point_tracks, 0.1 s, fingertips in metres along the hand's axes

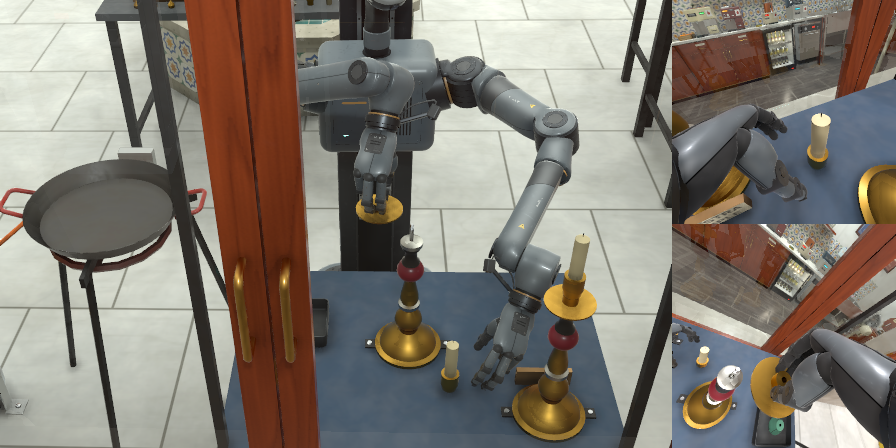R 84 -42 1582, 3 79 61, -36 58 -73, 20, tips 17 26 124, 25 62 125, 6 64 125, -14 43 56. L 285 274 1649, -44 68 59, 9 -62 78, 81, tips 17 2 124, 28 -96 125, 6 -96 125, -13 -40 67. Base. Camera 1314, -3 -79 -61
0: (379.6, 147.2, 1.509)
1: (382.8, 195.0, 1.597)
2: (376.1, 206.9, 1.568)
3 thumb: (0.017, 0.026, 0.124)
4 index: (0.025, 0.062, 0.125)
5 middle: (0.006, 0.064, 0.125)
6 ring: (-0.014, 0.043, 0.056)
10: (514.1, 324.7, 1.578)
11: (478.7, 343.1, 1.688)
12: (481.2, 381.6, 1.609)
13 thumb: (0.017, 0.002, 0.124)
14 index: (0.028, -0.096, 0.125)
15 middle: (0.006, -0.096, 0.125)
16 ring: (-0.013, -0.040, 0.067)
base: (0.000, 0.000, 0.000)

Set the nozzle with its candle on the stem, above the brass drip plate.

0: (382.5, 145.1, 1.509)
1: (384.4, 195.2, 1.592)
2: (380.1, 202.7, 1.573)
3 thumb: (0.017, 0.040, 0.121)
4 index: (0.025, 0.056, 0.123)
5 middle: (0.006, 0.056, 0.122)
6 ring: (-0.013, 0.043, 0.056)
10: (515.5, 328.3, 1.580)
11: (479.4, 346.3, 1.689)
12: (481.7, 384.8, 1.610)
13 thumb: (0.017, 0.003, 0.124)
